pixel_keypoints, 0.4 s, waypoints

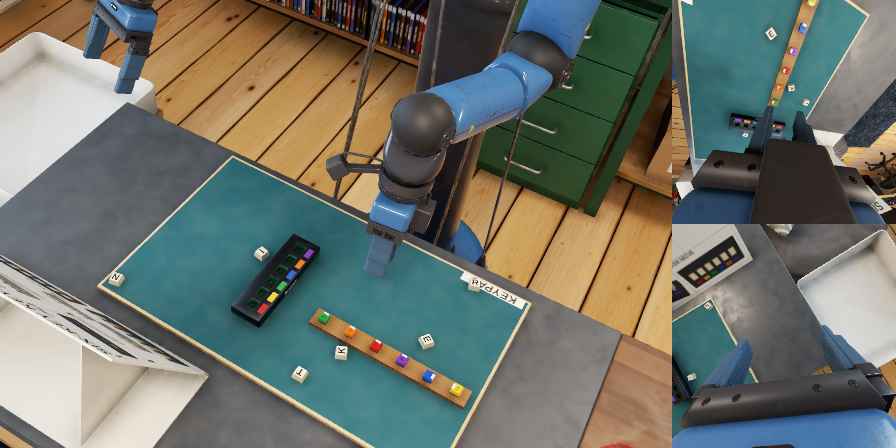R -369 -253 1240, -43 77 48, -62 -63 46, 94. L 61 47 1048, -19 74 64, -34 56 -75, 30. Base. Camera 1015, 6 -65 -76

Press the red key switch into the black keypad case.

R294168500291297500257240500 L561505473541609492559572484 B500500500
